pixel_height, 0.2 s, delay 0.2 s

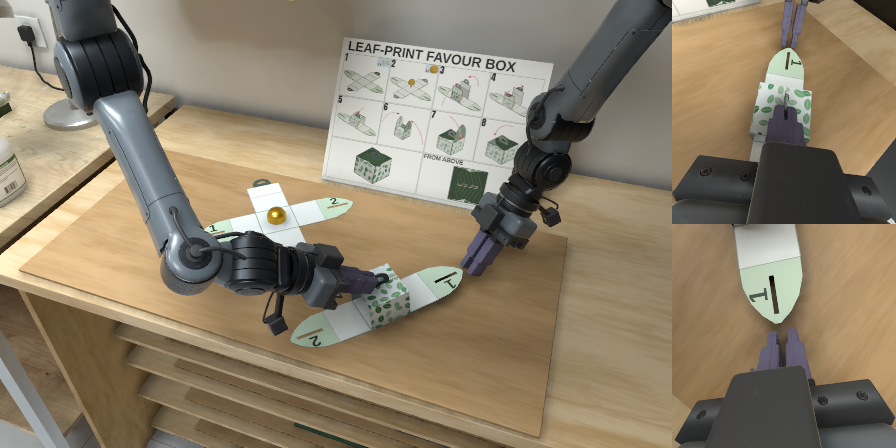R 225 695 728, -46 86 -22, -42 0 91, 10. L 35 642 638, 77 53 35, 42 0 -91, 2. Base. Camera 724, -1 63 77, 100 2 0

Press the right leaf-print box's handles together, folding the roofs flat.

R463267031500500500500 L364282082500500498499 B500500500
